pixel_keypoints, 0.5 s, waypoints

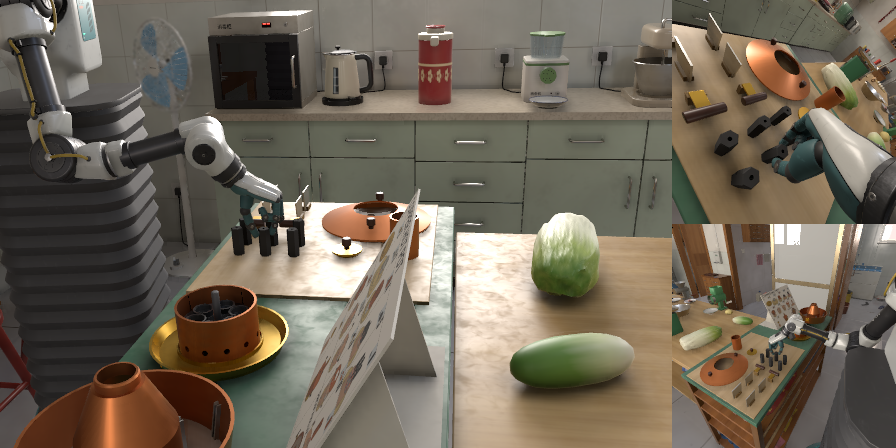R -149 13 1389, 4 93 36, 94 -16 29, 10, tips 15 28 124, 15 62 126, 7 44 74, -10 40 66, -21 39 60. Base. Camera 567, -4 -93 -36

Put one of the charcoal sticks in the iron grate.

R423419494423502495432500493t504533487i506469485m500500495r500500495l501501495 B500500500
